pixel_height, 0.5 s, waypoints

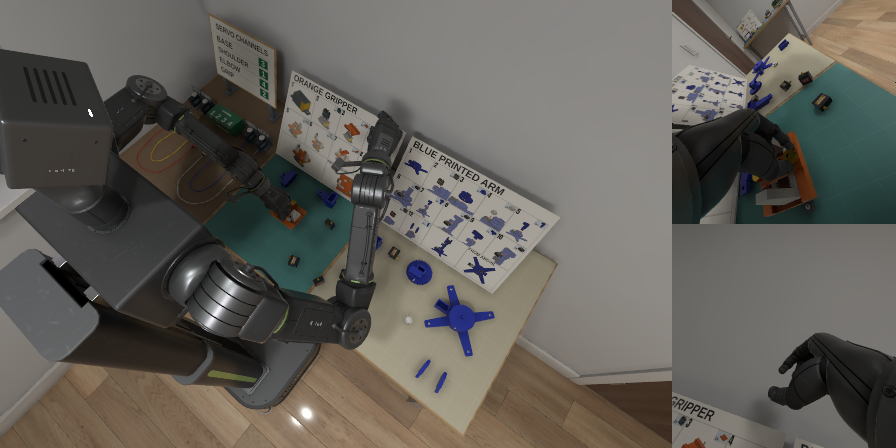R 72 657 581, -6 54 84, 48 -73 50, 11, tips 13 23 104, 13 56 105, 6 36 62, -9 33 56, -18 34 49. L -208 971 500, 0 100 0, -88 0 48, 2, tips 6 -29 104, 19 -49 106, 5 -37 59, -8 -34 53, -18 -33 48. Base. Camera 1049, -3 90 43, 100 4 0

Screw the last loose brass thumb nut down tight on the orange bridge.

R376122391500500500499t500500500i500499500m499500500r500501499l500500500 L279215078500500500501t494502500i506499500m500500500r500500500l500500500
